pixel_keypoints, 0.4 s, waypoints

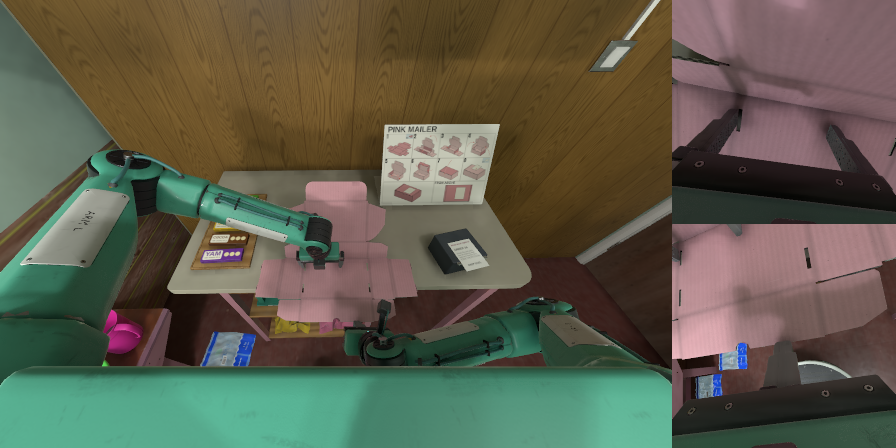R 59 280 616, -16 9 98, 98 9 15, 0. L -47 129 726, 0 49 87, 100 -1 1, 110. Base. Head 0 50. Camera 1506, 0 -64 -77

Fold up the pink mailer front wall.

R530681524513652518522652520 L482538506505559505465559505 B500501500
